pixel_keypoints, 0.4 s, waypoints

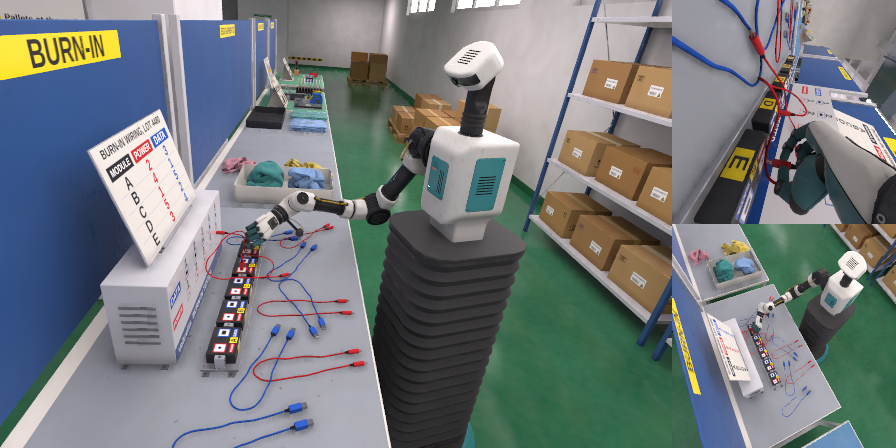R -315 68 1387, -88 46 9, 8 33 -94, 1, tips 16 35 107, 21 55 110, 7 46 62, -10 44 55, -22 42 50. Base. Camera 1619, 8 -89 -44

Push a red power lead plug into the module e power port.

R438507502408530499407532506t502510495i500490494m500500500r500500500l500500500 B500500500
